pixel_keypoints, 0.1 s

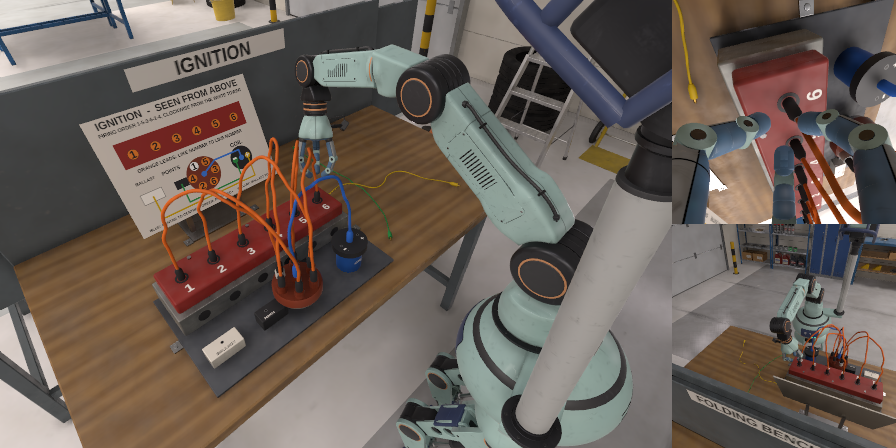R -52 -141 1008, 0 92 40, 5 40 -92, 27, tips 0 -21 147, 19 11 146, -18 11 147. Base. Camera 1621, 1 -72 -69

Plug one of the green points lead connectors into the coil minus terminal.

R479350499480414503480422495t500498500i502501500m498501500 B500500500
